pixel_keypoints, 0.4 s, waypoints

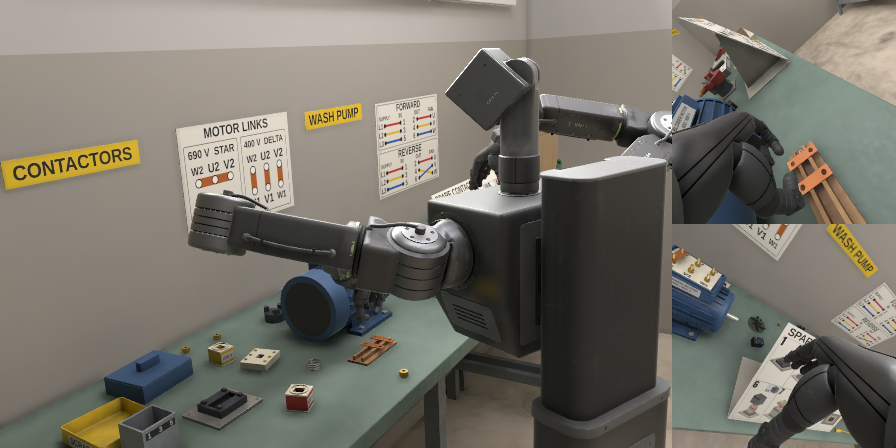R 346 -82 1513, 7 97 23, -55 -16 82, 81, tips 13 -10 103, 18 89 104, 3 90 105, -11 90 102, -24 88 86. L 74 198 1398, 10 97 20, -56 22 -80, 14, tips 14 -21 90, 14 -58 92, 5 -37 62, -8 -34 55, -18 -33 50. Base. Camera 599, -7 -97 -23

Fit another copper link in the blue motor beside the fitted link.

R650366500667449500635441500 L532601509530686510540675513i500500500m500500500r500500500l501500500 B500500500
